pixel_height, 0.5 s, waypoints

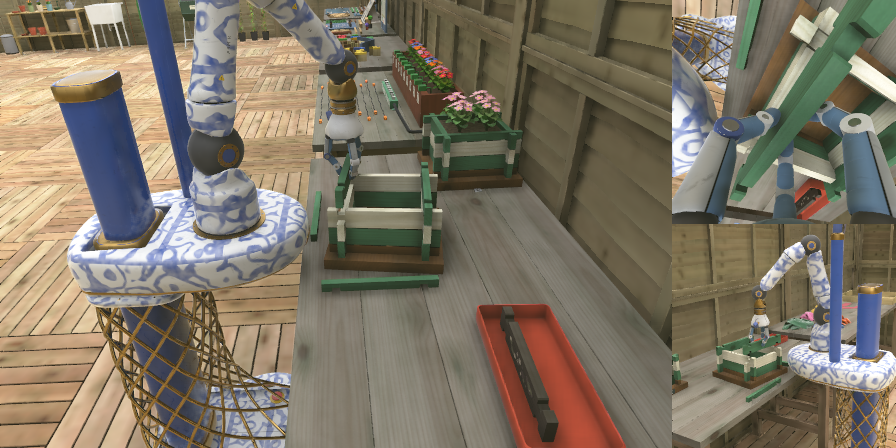R 2 466 1090, 0 100 0, 99 0 -14, 28, tips 0 -12 148, 23 15 147, -22 15 147. Base. Camera 661, -3 49 87, 100 5 0

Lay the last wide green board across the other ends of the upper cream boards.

R345177173499498500485t500516492i496489497m503489498
